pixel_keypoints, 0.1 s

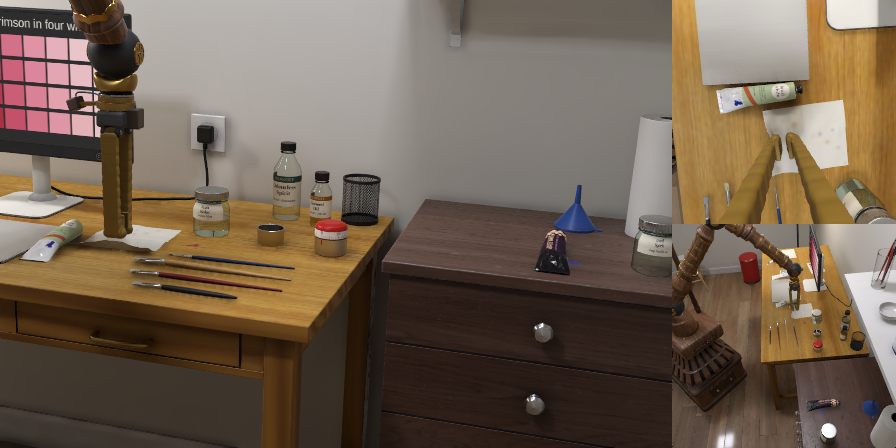R -408 3 1622, -5 97 25, 16 -24 96, 8. Camera 490, 5 -96 -26

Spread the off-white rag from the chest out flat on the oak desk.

R283419504280516502287509505
